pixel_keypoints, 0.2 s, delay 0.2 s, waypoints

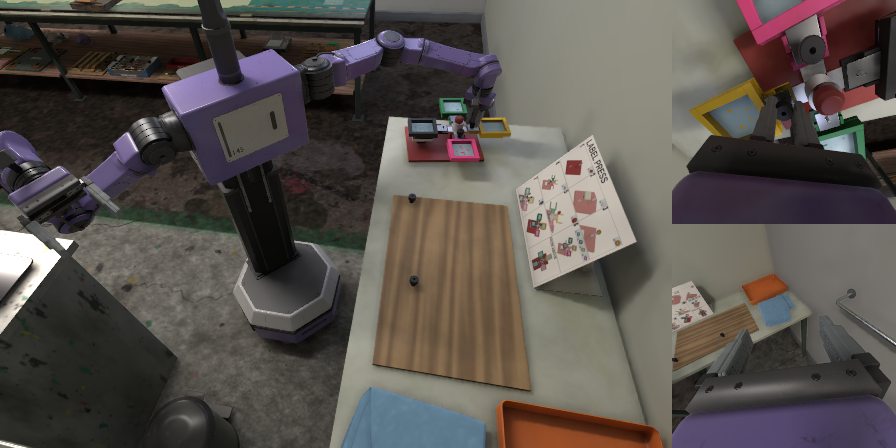R -431 10 657, 78 62 -9, -57 63 -52, 94. L 515 -384 1414, 6 63 77, -79 -45 42, 24. Base. Camera 986, -5 -63 -77

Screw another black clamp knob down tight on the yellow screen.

R206444500 L643303500632343499639349500 B500500500
